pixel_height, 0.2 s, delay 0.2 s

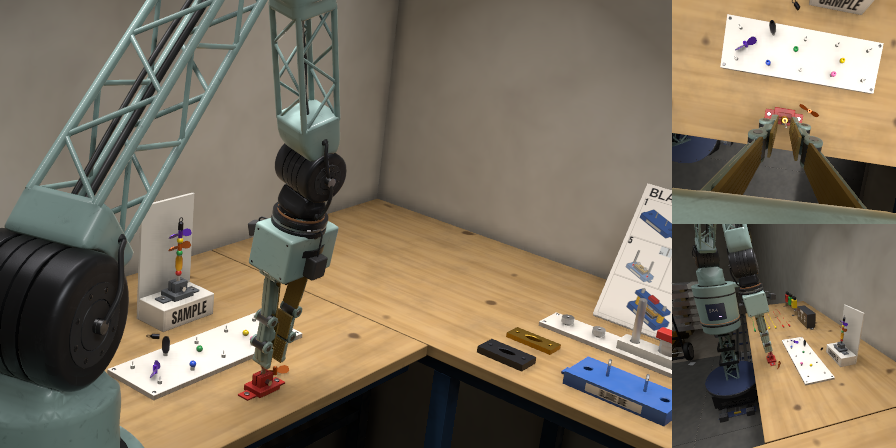R -30 858 1697, -12 99 9, 63 0 78, 24. Base. Camera 940, 3 34 94, 100 -9 0

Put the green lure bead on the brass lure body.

R262312141499506498500
